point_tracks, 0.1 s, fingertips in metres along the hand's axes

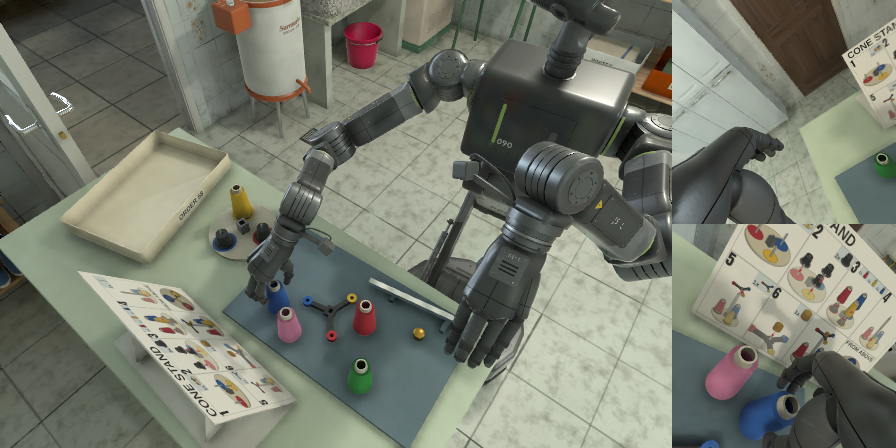R -136 145 977, 1 63 78, -75 52 -40, 50, tips 15 15 124, 24 79 125, 6 80 125, -10 41 66, -22 39 60. L 190 129 612, 2 62 78, 56 -66 51, 96, tips 15 12 123, 21 -106 124, 4 -106 125, -13 -107 122, -28 -104 102. Camera 941, -1 -62 -78
0: (266.7, 257.4, 0.883)
1: (286.5, 278.9, 0.991)
2: (261.1, 297.0, 0.963)
3 thumb: (0.015, 0.015, 0.124)
4 index: (0.024, 0.079, 0.125)
5 middle: (0.006, 0.080, 0.125)
6 ring: (-0.010, 0.041, 0.066)
7 little: (-0.022, 0.039, 0.060)
10: (493.3, 268.7, 0.519)
11: (486.4, 285.1, 0.642)
12: (453.2, 348.5, 0.583)
13 thumb: (0.015, 0.012, 0.123)
14 index: (0.021, -0.106, 0.124)
15 middle: (0.004, -0.106, 0.125)
16 ring: (-0.013, -0.107, 0.122)
17 little: (-0.028, -0.104, 0.102)

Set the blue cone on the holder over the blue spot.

0: (266.3, 257.2, 0.883)
1: (284.6, 280.0, 0.988)
2: (262.6, 295.4, 0.965)
3 thumb: (0.015, 0.020, 0.124)
4 index: (0.024, 0.074, 0.125)
5 middle: (0.006, 0.075, 0.125)
7 little: (-0.022, 0.040, 0.059)
10: (493.3, 268.8, 0.519)
11: (486.3, 285.0, 0.642)
12: (453.1, 348.5, 0.583)
